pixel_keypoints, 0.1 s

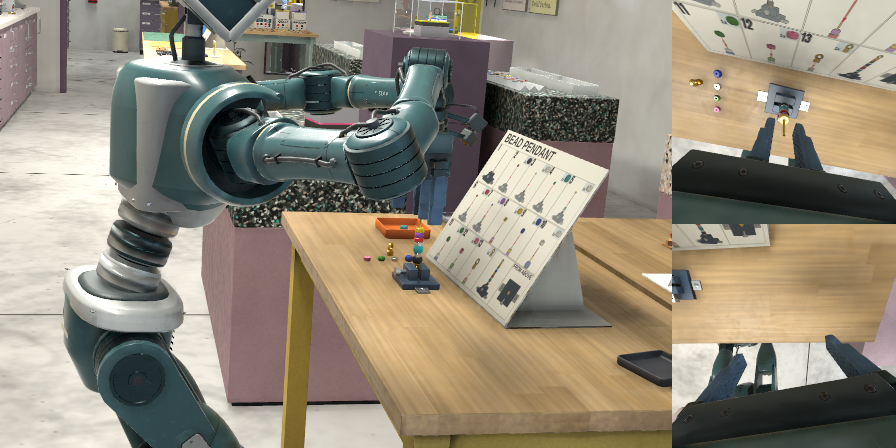R 121 -24 1556, -6 97 22, 40 23 -89, 110. L 154 -24 1853, -7 97 23, 19 24 -95, 26. Base. Camera 1383, 6 -97 -23

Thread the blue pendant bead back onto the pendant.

R585358500 L591346503 B500500500
